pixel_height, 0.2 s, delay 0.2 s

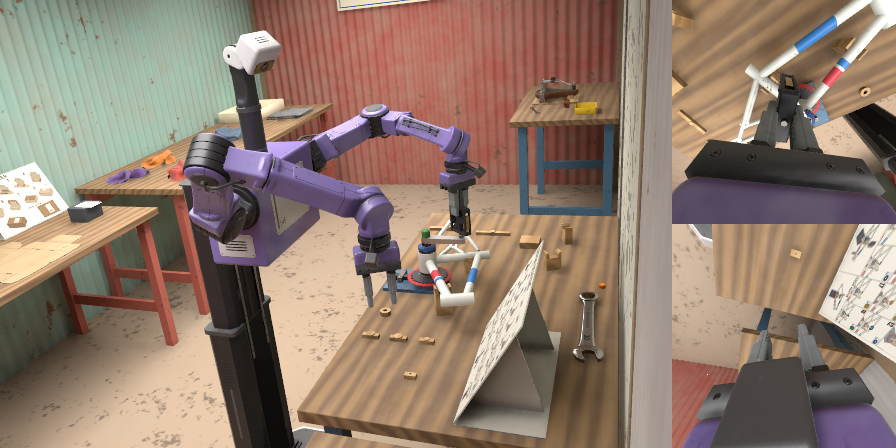R 16 651 1231, 0 100 0, 100 0 5, 39. L 283 680 1783, 0 100 0, -89 0 -45, 21. Base. Camera 933, -5 35 93, 99 13 0

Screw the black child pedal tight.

R381297282 L458209253500501500540 B500500500
